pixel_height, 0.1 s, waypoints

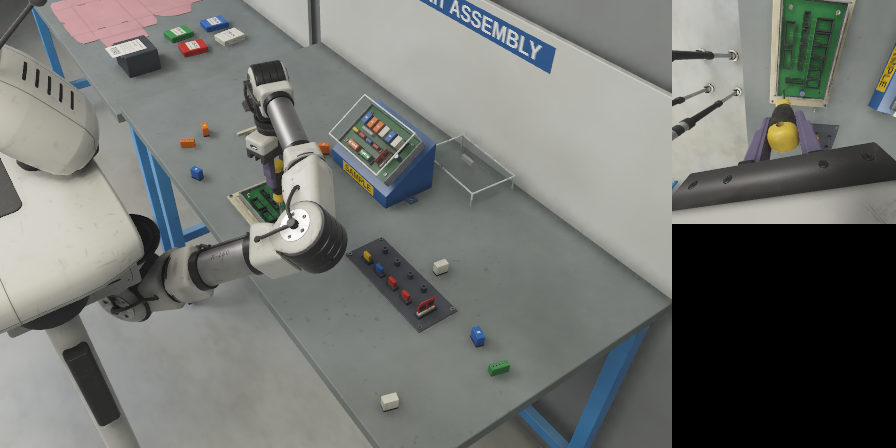R -130 852 1068, 1 100 -1, 63 0 78, 31. Base. Camera 1044, -1 68 74, 100 1 0

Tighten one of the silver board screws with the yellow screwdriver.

R277177190500561500490 B500500500
